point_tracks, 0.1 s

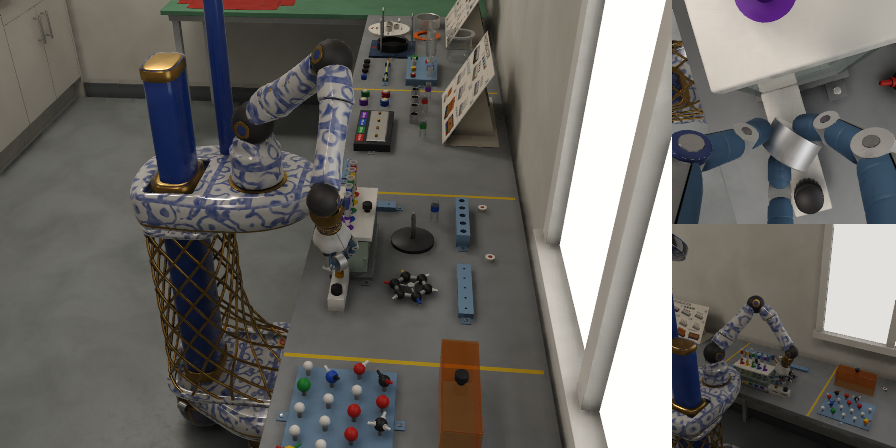R 3 85 1823, 12 55 83, 62 61 -50, 21, tips 0 -19 147, 18 5 146, -17 6 145. Base. Camera 1173, -1 -83 -55
0: (330.1, 231.5, 1.724)
1: (331.2, 252.2, 1.834)
2: (341.6, 262.8, 1.813)
3: (0.000, -0.019, 0.147)
4: (0.018, 0.005, 0.146)
5: (-0.017, 0.006, 0.145)
base: (0.000, 0.000, 0.000)

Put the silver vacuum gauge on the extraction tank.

0: (330.8, 232.0, 1.722)
1: (336.8, 253.6, 1.829)
2: (338.8, 262.0, 1.815)
3: (0.000, -0.010, 0.142)
4: (-0.002, 0.007, 0.137)
5: (-0.005, 0.004, 0.140)
